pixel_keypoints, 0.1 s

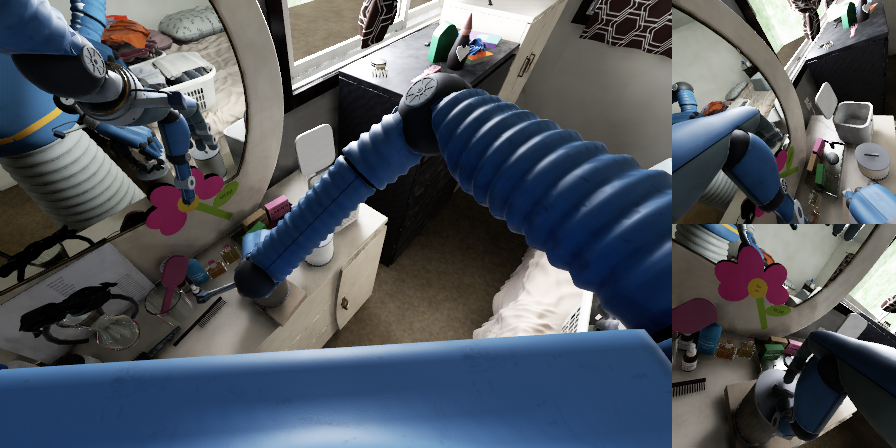R -212 140 843, -2 55 84, -19 -82 53, 17, tips 30 44 176, 31 102 179, 11 71 117, -18 64 106. L -319 -134 648, 0 63 78, 6 77 -63, 154, tips 26 17 196, 37 -167 198, 7 -168 200, -22 -169 194. Camera 1698, 0 -63 -78

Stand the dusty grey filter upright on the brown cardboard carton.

R420532480429572479429551485t500497501i499501500m500500502r500500500 L339340500
